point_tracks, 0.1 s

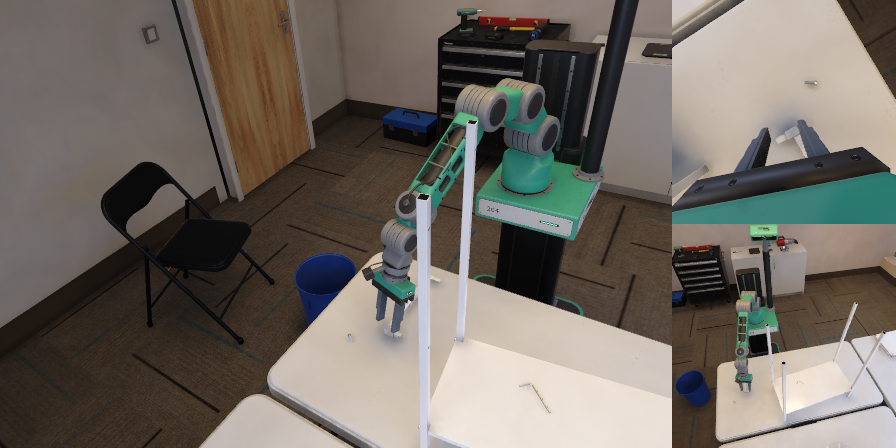R 139 261 1300, -7 88 47, -61 -41 68, 48. Camera 1050, -11 -81 -58
0: (392.4, 283.8, 1.243)
1: (395.7, 327.6, 1.277)
2: (378.5, 313.7, 1.323)

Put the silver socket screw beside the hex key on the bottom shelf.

0: (372.3, 288.6, 1.254)
1: (374.6, 331.7, 1.289)
2: (360.6, 316.5, 1.338)
